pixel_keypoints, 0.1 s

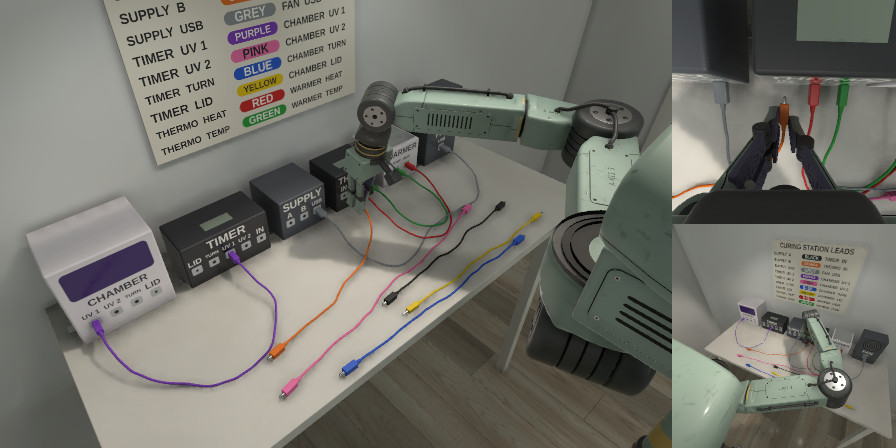R 52 -51 998, -10 66 75, 76 -43 48, 11. Base. Camera 647, -3 -77 -63

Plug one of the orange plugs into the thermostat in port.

R526398510514462512521457507 B500500500
